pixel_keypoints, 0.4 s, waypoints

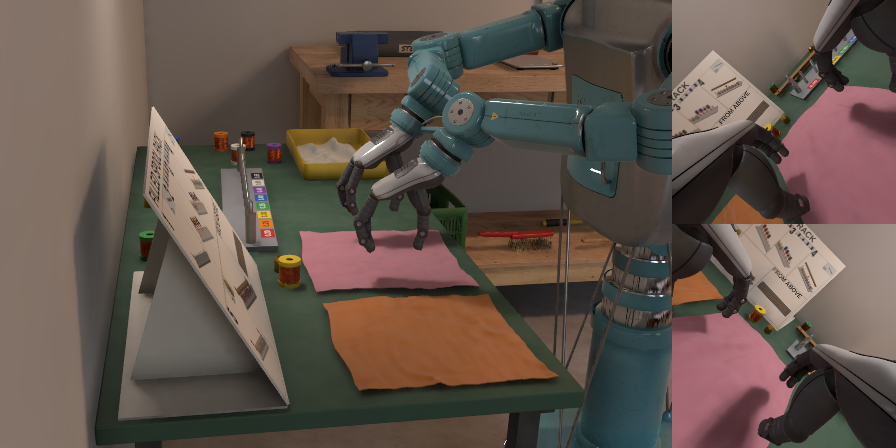R 65 -32 1467, -2 94 34, -96 7 -26, 58, tips 15 10 124, 21 83 125, 4 83 125. L 90 26 1311, -2 94 34, 100 1 1, 58, tips 15 -10 124, 21 -84 126, 4 -84 125. Base. Camera 535, 3 -94 -34

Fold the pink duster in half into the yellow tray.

R538417512558514512513518511t500500500i500500500m500500500 L559463513581574512528571512t500500500i499499500m500500500
